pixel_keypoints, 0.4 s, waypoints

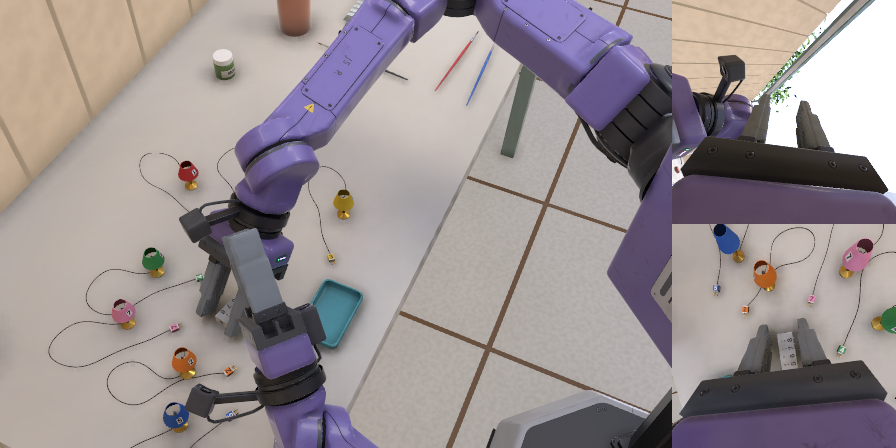R -136 108 873, -34 86 37, -79 -48 38, 36. L -90 20 701, -32 -95 -7, 26 -1 -97, 36. Camera 774, -1 -61 -79

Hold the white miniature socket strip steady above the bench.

R417505500393640508381626492 L446702500
